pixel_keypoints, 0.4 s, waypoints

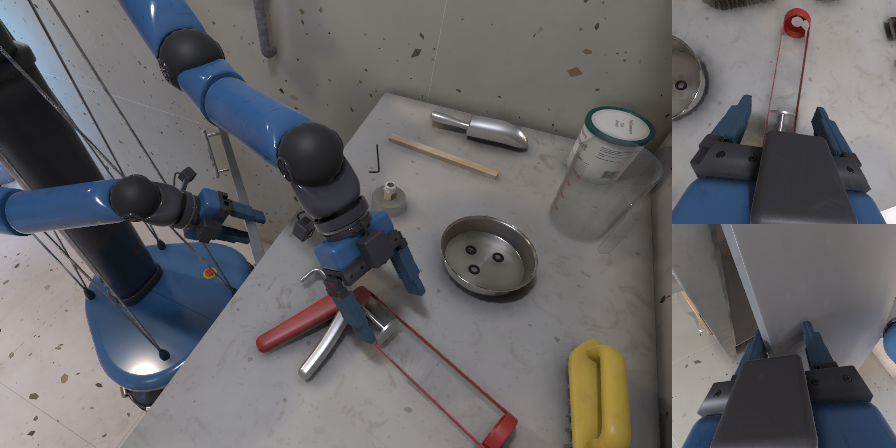R -174 6 811, 72 22 66, -60 67 44, 52. L 71 110 522, 45 85 28, -72 53 -45, 88. Camera 1460, -1 -65 -76

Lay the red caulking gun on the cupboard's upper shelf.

R359484503422488503407520501 L512525517523676517576600515
